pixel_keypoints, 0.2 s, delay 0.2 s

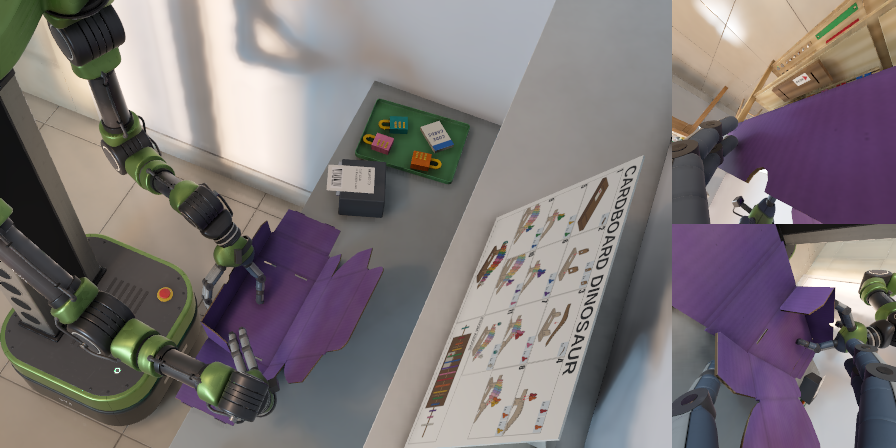R -173 292 1699, -15 -35 92, -40 -83 -38, 126, tips 0 -75 145, 12 74 147, -12 74 147. L -229 174 1832, -2 96 27, 93 -9 36, 99, tips 0 59 146, 12 -57 147, -12 -58 146. Base. Camera 2471, 4 -52 -85

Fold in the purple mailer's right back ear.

R403728497418719497386640496t500501500i500500500m500500500 L400543506425613508372622503t500504500i500500500m500501500 B500500500
